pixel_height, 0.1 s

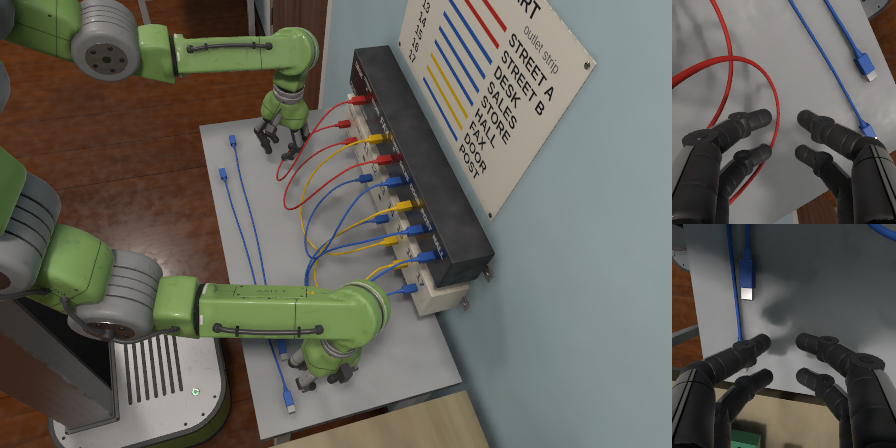R 54 876 252, -14 99 -4, 92 14 37, 21, tips 18 -19 146, 18 18 147, -18 19 146, -18 -19 146. L -42 840 733, -9 100 -3, -93 -7 35, 22, tips 18 19 147, 18 -19 146, -18 -19 147, -18 19 147. Base. Camera 925, 8 84 54, 100 -10 0

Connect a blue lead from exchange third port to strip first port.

R318371048500500500501t500499500i500500500m500500500r500500500 L272151075502481503501t500500500i500500500m500500500r500500500 B500500500
